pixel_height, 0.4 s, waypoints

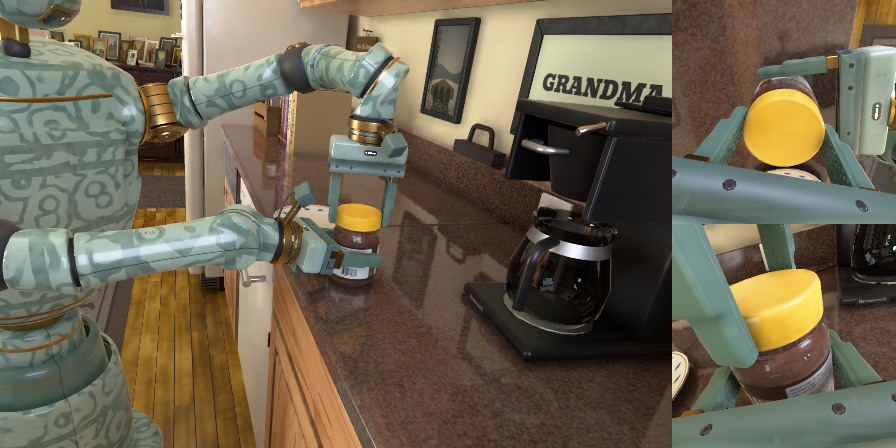R 68 295 656, 88 20 44, 45 1 -89, 77. L 60 237 652, -1 100 0, -100 -1 -9, 72. Camera 344, 4 36 93, 99 -10 0

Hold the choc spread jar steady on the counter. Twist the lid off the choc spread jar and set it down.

R359247049500500501490 L359213111499399499490
